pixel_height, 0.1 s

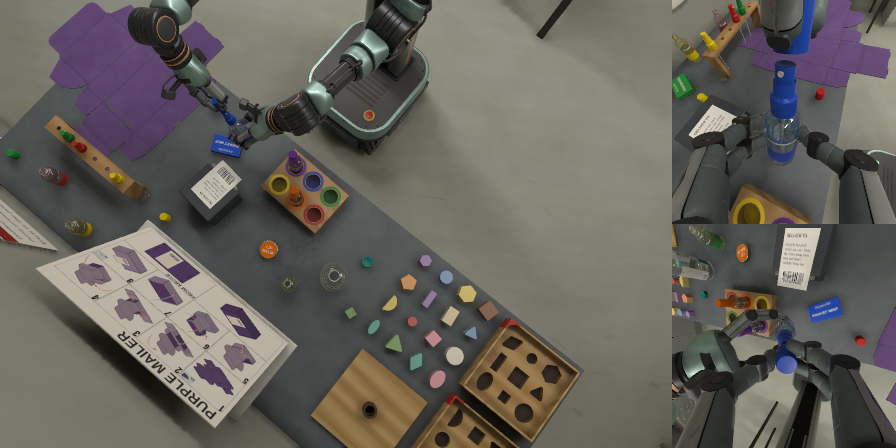R -272 1049 464, 31 91 -25, -79 40 47, 9, tips 0 -14 144, 12 11 146, -12 14 145. L -234 1137 438, -68 72 14, 36 15 92, 29, tips 0 22 144, 12 -25 147, -12 -24 146. Base. Camera 1303, 0 99 17, 100 0 0

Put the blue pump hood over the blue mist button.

R218104251502500503491t500525487i500480491m500474486 L240127166500500500485t500472487i500526489m500525490
